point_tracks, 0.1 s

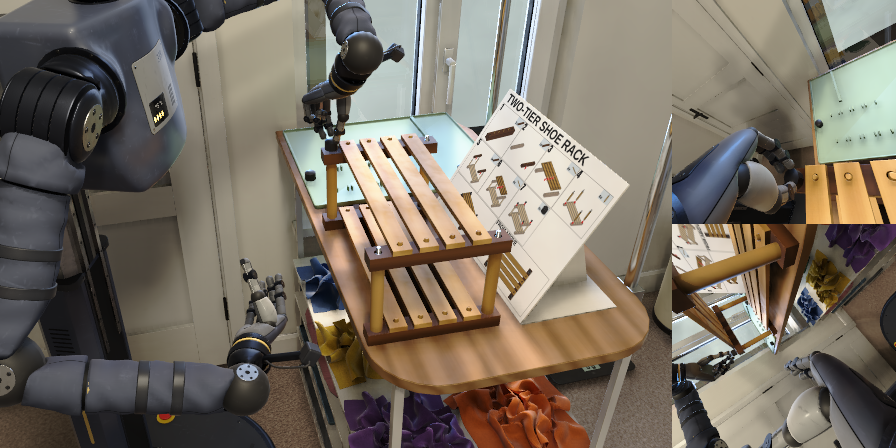R -123 82 1116, -21 -91 37, 32 29 90, 96, tips 15 -12 123, 21 106 124, 4 106 125, -13 107 122, -28 104 102. L -9 -180 1349, 1 84 54, 64 41 -65, 16, tips 14 -31 124, 24 -62 125, 6 -63 126, -10 -40 66, -21 -39 60. Base. Camera 806, -1 -84 -55
0: (273.2, 343.5, 1.072)
1: (245.0, 264.6, 1.064)
2: (274.6, 280.3, 1.169)
3: (0.015, -0.012, 0.123)
4: (0.021, 0.106, 0.124)
5: (0.004, 0.106, 0.125)
6: (-0.013, 0.107, 0.122)
7: (-0.028, 0.104, 0.102)
10: (329.8, 75.0, 1.284)
11: (336.4, 135.7, 1.337)
12: (324.9, 129.7, 1.361)
13: (0.014, -0.031, 0.124)
14: (0.024, -0.062, 0.125)
15: (0.006, -0.063, 0.126)
16: (-0.010, -0.040, 0.066)
17: (-0.021, -0.039, 0.060)
base: (0.000, 0.000, 0.000)

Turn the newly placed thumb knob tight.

0: (273.2, 343.6, 1.072)
1: (245.0, 264.6, 1.064)
2: (274.6, 280.4, 1.169)
10: (330.3, 75.0, 1.284)
11: (338.1, 135.1, 1.340)
12: (324.2, 130.3, 1.359)
13: (0.015, -0.031, 0.124)
14: (0.024, -0.063, 0.125)
15: (0.007, -0.063, 0.126)
